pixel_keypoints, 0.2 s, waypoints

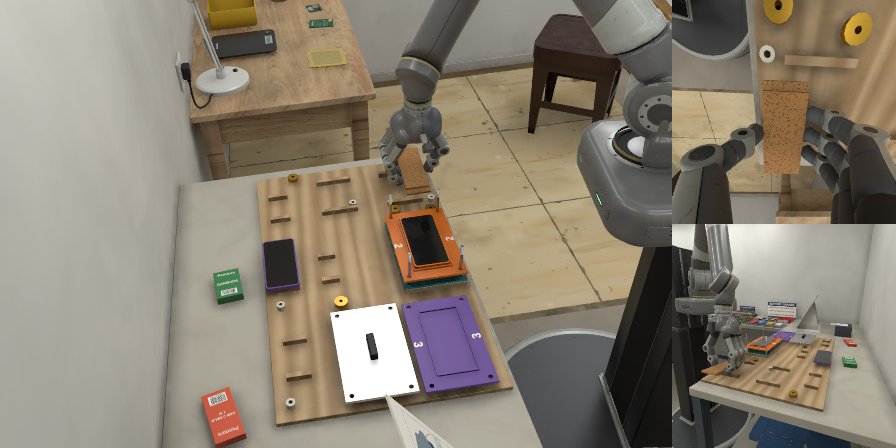R 177 -133 1568, 3 66 75, -99 12 -7, 52, tips 0 -39 176, 30 37 178, 0 37 178, -30 37 178. Base. Camera 966, -7 -76 -65

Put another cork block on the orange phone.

R578352497587408497563413498t500507499i500496499m500496499r500496499 B500500500
